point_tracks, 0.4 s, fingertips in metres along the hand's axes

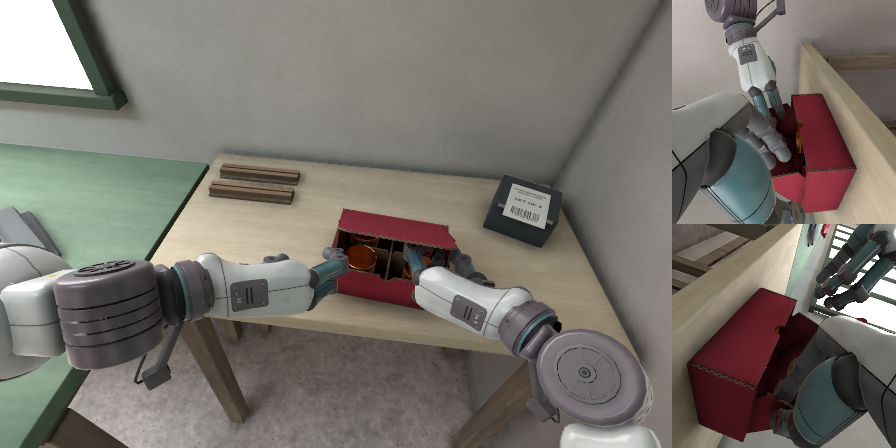R 168 49 548, 17 -45 88, -98 -16 11, 5, tips 20 41 152, 30 59 154, 6 74 153. L -48 60 520, 24 -21 95, -97 -3 24, 52, tips 21 -21 153, 30 -93 155, 6 -95 154. Base. Camera 522, 3 -71 -70
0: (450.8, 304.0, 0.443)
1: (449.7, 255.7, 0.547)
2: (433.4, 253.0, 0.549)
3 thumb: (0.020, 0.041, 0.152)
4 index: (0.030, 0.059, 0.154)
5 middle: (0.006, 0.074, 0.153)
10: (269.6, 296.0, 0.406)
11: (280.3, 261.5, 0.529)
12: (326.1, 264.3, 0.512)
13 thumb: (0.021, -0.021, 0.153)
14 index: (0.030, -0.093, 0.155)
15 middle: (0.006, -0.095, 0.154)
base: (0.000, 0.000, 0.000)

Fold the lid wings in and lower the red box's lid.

0: (450.6, 303.9, 0.444)
1: (447.8, 255.7, 0.549)
2: (435.0, 253.6, 0.551)
3 thumb: (0.023, 0.050, 0.150)
4 index: (0.029, 0.052, 0.151)
10: (252.1, 236.8, 0.429)
11: (258.2, 240.5, 0.558)
12: (320.9, 235.1, 0.532)
13 thumb: (0.021, -0.004, 0.153)
14 index: (0.030, -0.111, 0.155)
15 middle: (0.006, -0.112, 0.154)
